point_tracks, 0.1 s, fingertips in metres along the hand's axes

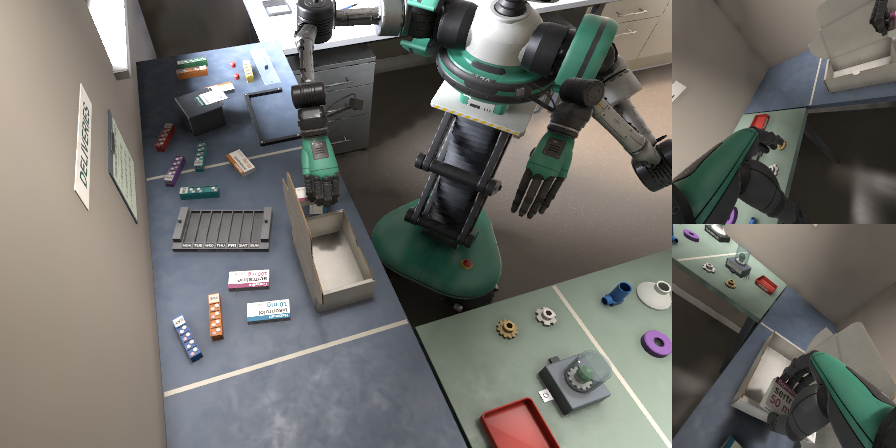R -19 -75 1044, 0 63 78, 23 76 -61, 42, tips 15 17 125, 20 74 125, 4 74 125, -12 73 121, -28 70 110. L 411 -71 973, -1 63 78, 50 -67 55, 96, tips 15 12 123, 21 -106 124, 4 -106 125, -12 -107 122, -28 -104 102. Base. Camera 922, 1 -63 -78
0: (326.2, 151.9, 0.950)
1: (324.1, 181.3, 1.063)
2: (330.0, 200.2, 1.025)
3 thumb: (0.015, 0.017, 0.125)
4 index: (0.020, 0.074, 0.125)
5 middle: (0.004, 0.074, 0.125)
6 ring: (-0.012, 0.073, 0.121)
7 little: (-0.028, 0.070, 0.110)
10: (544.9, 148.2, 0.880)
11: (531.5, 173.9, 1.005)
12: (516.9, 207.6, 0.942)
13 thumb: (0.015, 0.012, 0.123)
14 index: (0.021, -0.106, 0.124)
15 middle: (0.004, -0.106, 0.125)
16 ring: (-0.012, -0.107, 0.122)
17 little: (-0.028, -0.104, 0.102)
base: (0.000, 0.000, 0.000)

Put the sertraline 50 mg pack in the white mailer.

0: (334.1, 172.6, 0.925)
1: (331.8, 202.8, 1.033)
2: (336.6, 218.0, 1.004)
3 thumb: (0.015, 0.028, 0.123)
4 index: (0.021, 0.069, 0.125)
5 middle: (0.004, 0.072, 0.124)
6 ring: (-0.012, 0.071, 0.121)
10: (544.8, 148.4, 0.881)
11: (531.4, 174.0, 1.006)
12: (516.8, 207.7, 0.942)
